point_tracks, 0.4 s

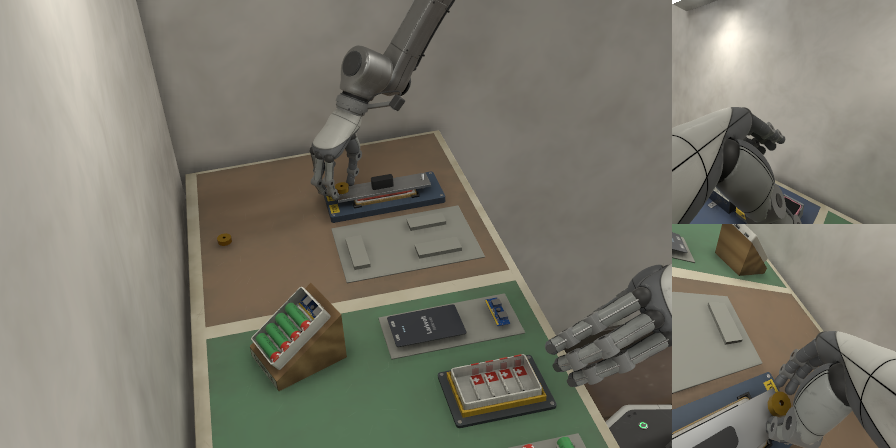R 10 -76 1640, 10 81 58, -72 46 -52, 35, tips 14 24 134, 25 76 136, 7 75 135, -11 44 70. L 245 111 842, -74 47 49, 47 -18 87, 104, tips 9 10 133, 25 -112 135, 7 -113 135, -11 -113 131. Base. Camera 944, -10 -81 -58
0: (333.9, 132.0, 1.570)
1: (350.1, 178.6, 1.654)
2: (330.1, 190.9, 1.625)
3: (0.014, 0.024, 0.134)
4: (0.025, 0.076, 0.136)
5: (0.007, 0.075, 0.135)
6: (-0.011, 0.044, 0.070)
10: (688.0, 281.3, 0.783)
11: (588.5, 315.3, 0.896)
12: (562.6, 351.3, 0.789)
13: (0.009, 0.010, 0.133)
14: (0.025, -0.112, 0.135)
15: (0.007, -0.113, 0.135)
16: (-0.011, -0.113, 0.131)
base: (0.000, 0.000, 0.000)

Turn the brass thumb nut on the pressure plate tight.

0: (334.3, 132.4, 1.569)
1: (338.9, 177.7, 1.661)
2: (341.9, 192.6, 1.617)
3: (0.014, 0.025, 0.134)
4: (0.025, 0.077, 0.135)
5: (0.007, 0.076, 0.135)
6: (-0.011, 0.044, 0.071)
10: (686.8, 281.2, 0.784)
11: (587.7, 315.4, 0.896)
12: (561.5, 351.3, 0.789)
